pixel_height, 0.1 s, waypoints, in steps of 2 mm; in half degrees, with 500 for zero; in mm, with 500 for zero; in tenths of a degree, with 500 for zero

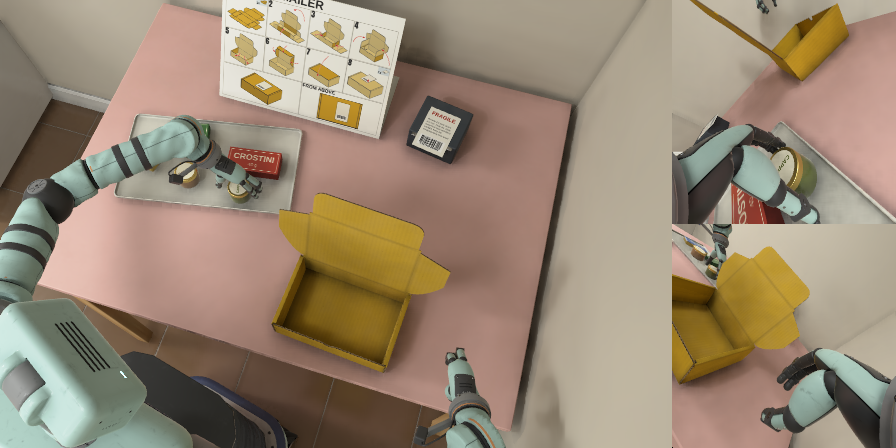R 205 1117 162, 1 99 16, 10 -16 98, 35, tips 13 16 104, 17 63 105, 3 63 105. L -231 1264 606, 0 100 -1, -97 0 25, 77, tips 13 6 105, 18 -85 106, 3 -84 106. Base. Camera 2080, 0 93 38, 100 0 0

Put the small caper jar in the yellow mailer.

R450375482499502500501t500499501i500500500m500499500 L236188408500500500483t500490500i500510500m500510500 B501500500
